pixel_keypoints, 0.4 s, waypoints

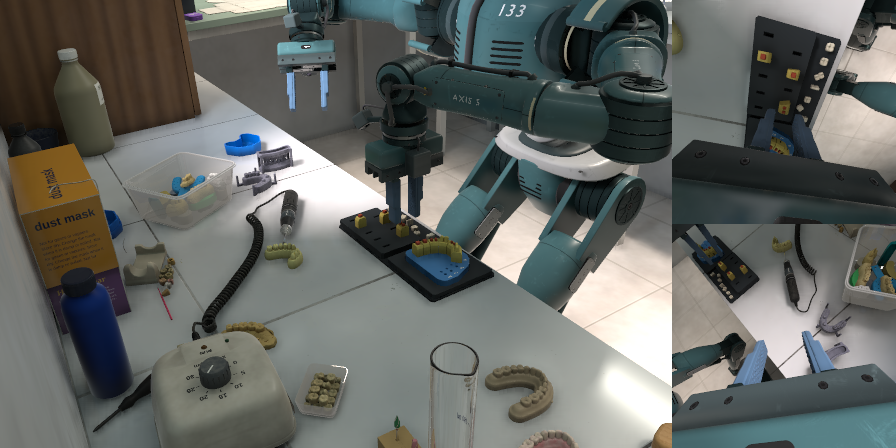R -53 -232 1171, 4 99 -17, -100 4 4, 50. L 107 -20 945, 6 87 49, 87 -29 41, 26. Base. Camera 515, -6 -87 -49

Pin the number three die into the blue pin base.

R470234500 L566374501578475501555487501 B500500500
